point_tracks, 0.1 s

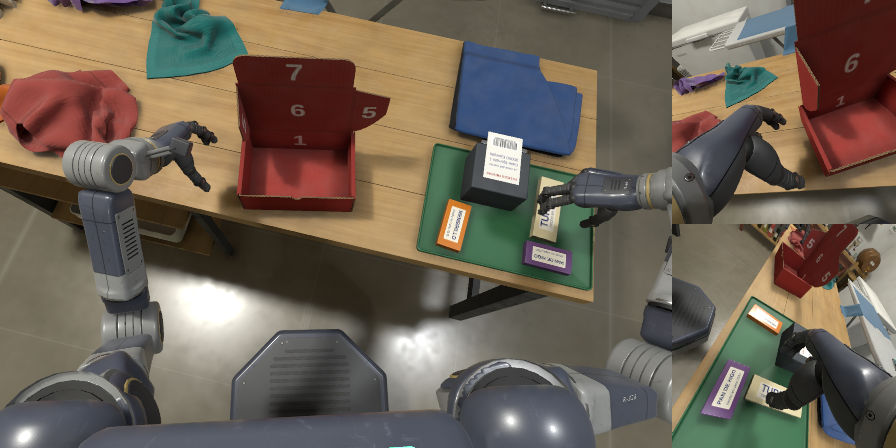R 444 -18 777, -5 33 94, -92 -38 8, 68, tips 15 5 124, 24 88 125, 6 88 125, -10 40 66, -21 39 60. L -250 -120 774, 32 33 89, 5 93 -36, 88, tips 15 5 124, 24 -98 126, 6 -98 125, -10 -41 66, -22 -39 60. Base. Camera 1610, 5 -32 -95
0: (607.0, 188.2, 0.664)
1: (586.1, 222.4, 0.773)
2: (542.3, 205.3, 0.780)
3: (0.015, 0.005, 0.124)
4: (0.024, 0.088, 0.125)
5: (0.006, 0.088, 0.125)
6: (-0.010, 0.040, 0.066)
7: (-0.021, 0.039, 0.060)
10: (161.6, 127.4, 0.668)
11: (203.6, 186.0, 0.755)
12: (207.4, 137.1, 0.794)
13: (0.015, 0.005, 0.124)
14: (0.024, -0.098, 0.126)
15: (0.006, -0.098, 0.125)
16: (-0.010, -0.041, 0.066)
17: (-0.022, -0.039, 0.060)
base: (0.000, 0.000, 0.000)

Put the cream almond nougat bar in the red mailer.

0: (606.5, 188.0, 0.663)
1: (585.7, 222.3, 0.773)
2: (541.9, 205.2, 0.780)
6: (-0.010, 0.040, 0.065)
7: (-0.021, 0.039, 0.059)
10: (161.0, 127.5, 0.668)
11: (203.2, 185.8, 0.755)
12: (206.9, 137.3, 0.794)
14: (0.024, -0.099, 0.126)
17: (-0.021, -0.039, 0.060)
base: (-0.001, -0.043, 0.051)
